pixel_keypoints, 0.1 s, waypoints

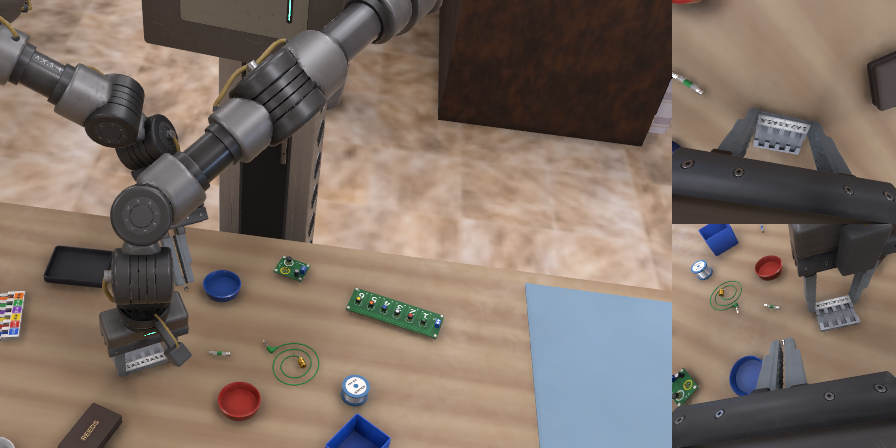R -230 79 1298, 26 97 2, -89 25 -38, 5. L -275 195 1246, -15 63 76, -89 25 -38, 61. Camera 1033, 9 -72 -68

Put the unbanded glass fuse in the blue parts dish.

R352443527380550529362558528 L309632500286712502334688499
